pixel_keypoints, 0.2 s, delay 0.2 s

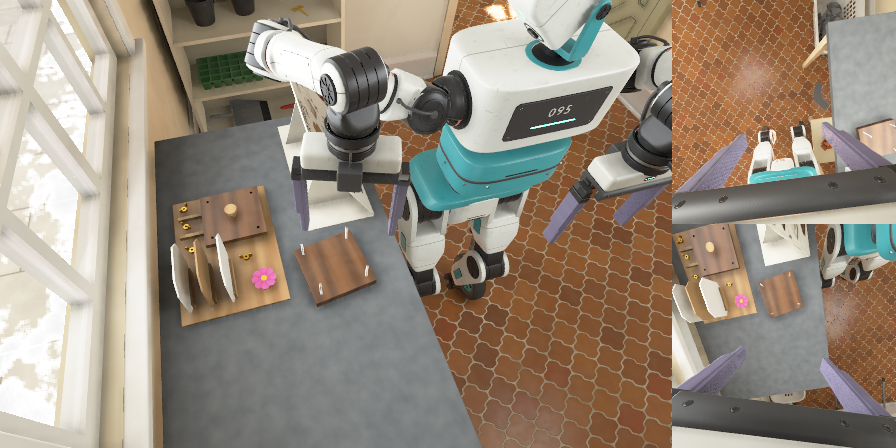R 20 -2 672, 0 61 79, 100 6 -5, 127. L 434 2 725, 1 56 83, -97 22 -14, 128. Base. Camera 1769, -1 -56 -83

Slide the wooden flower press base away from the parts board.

R469435600445487598482534558 L787433500 B500500500
